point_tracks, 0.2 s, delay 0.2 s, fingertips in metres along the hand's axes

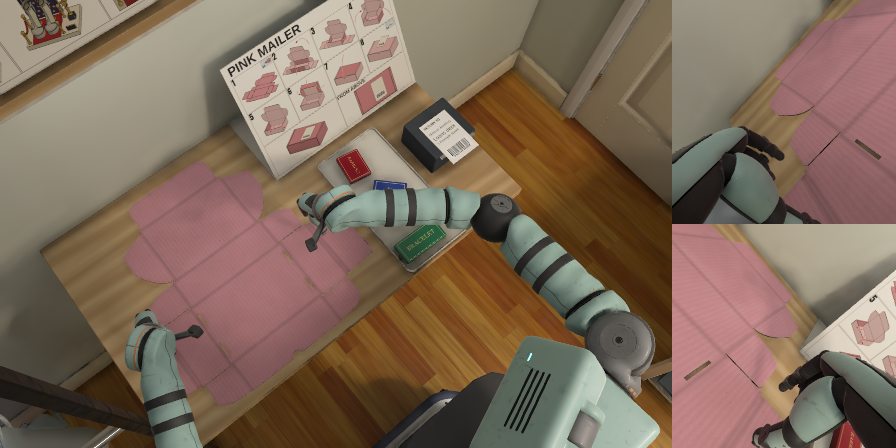R -47 -5 1407, 8 46 89, -62 -67 41, 30, tips 13 11 106, 13 70 108, 5 37 59. L -350 221 1317, 9 45 89, 62 67 -40, 49, tips 13 3 104, 13 -81 105, 5 -36 62. Base. Camera 2222, 0 -37 -93
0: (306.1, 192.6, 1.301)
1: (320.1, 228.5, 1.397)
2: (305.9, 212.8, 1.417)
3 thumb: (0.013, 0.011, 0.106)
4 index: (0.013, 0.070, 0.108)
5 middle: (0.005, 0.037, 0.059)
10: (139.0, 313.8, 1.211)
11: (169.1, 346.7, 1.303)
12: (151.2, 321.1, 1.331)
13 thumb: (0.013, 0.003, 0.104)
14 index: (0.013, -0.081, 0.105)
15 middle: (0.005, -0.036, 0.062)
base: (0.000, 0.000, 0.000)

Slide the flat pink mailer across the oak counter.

0: (306.3, 193.6, 1.304)
1: (322.0, 231.4, 1.398)
2: (303.5, 210.9, 1.423)
3 thumb: (0.013, 0.002, 0.105)
4 index: (0.013, 0.079, 0.106)
5 middle: (0.005, 0.037, 0.063)
10: (140.1, 314.0, 1.214)
11: (169.3, 346.7, 1.307)
12: (151.5, 321.3, 1.334)
